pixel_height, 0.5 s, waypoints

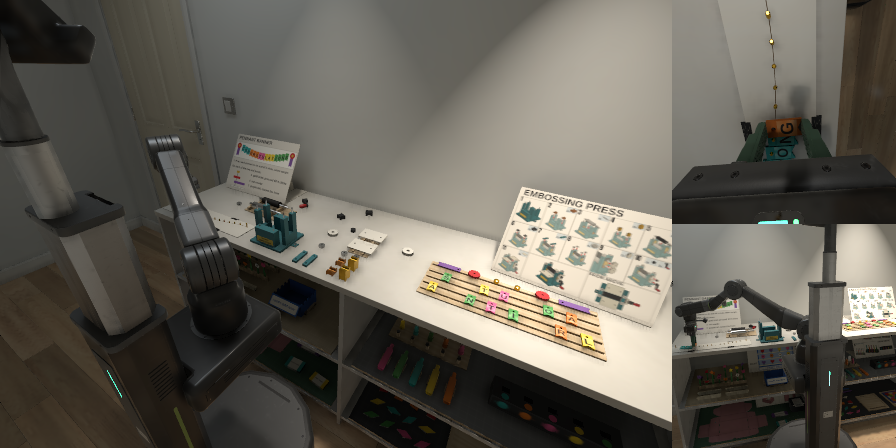R -667 620 1269, 0 100 0, -52 0 -85, 45. Base. Camera 654, 1 49 87, 100 -1 0

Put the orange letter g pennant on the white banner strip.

R190209010500500500490 B500500500
